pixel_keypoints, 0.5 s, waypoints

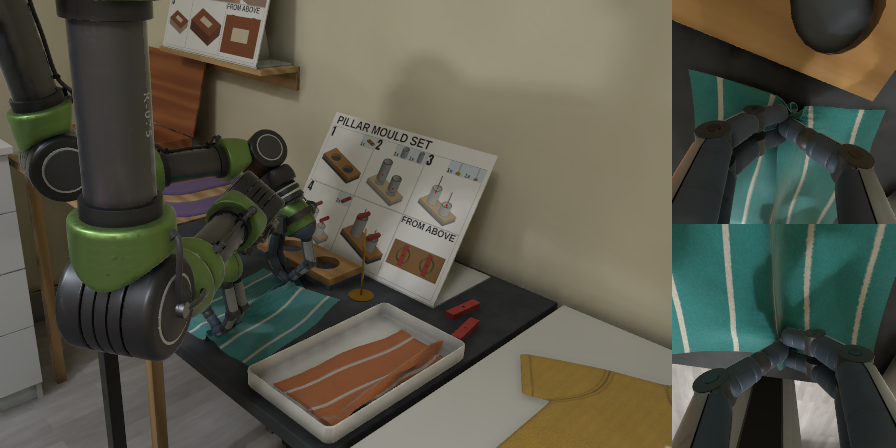R -192 163 1052, -3 92 38, 87 22 -45, 0, tips 0 -5 141, 12 6 144, -12 7 144. L -86 97 1225, -6 92 39, 87 24 -44, 0, tips 0 4 141, 12 -5 144, -12 -4 143. Base. Camera 1394, 5 -92 -39

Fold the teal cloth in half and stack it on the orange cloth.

R378536494376634495387639495t500508497i500493497m500494498 L456477495t500493497i500506498m500505498 B500500500
